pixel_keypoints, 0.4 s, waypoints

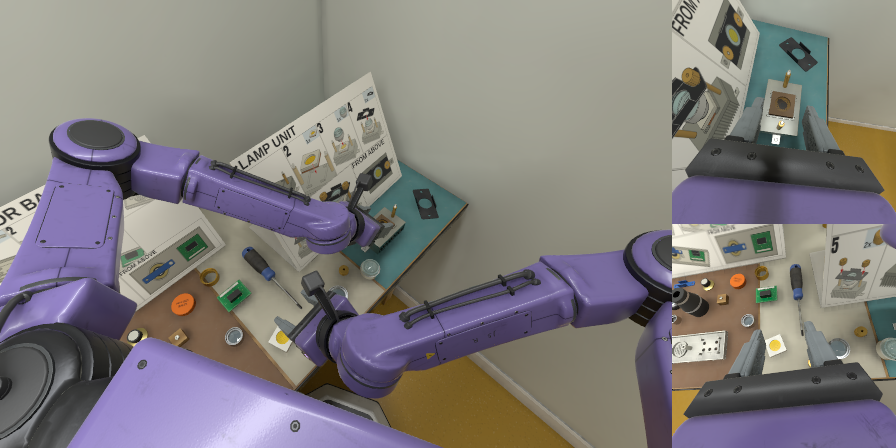R -71 154 542, -56 -1 83, 65 -63 43, 55. L 92 -8 701, 51 -7 85, 72 58 -39, 56. Base. Head 18 56. Camera 674, 0 -56 -83

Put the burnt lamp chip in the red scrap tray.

R469670472416685451441625465 L514501512551511510526483510 B500500500
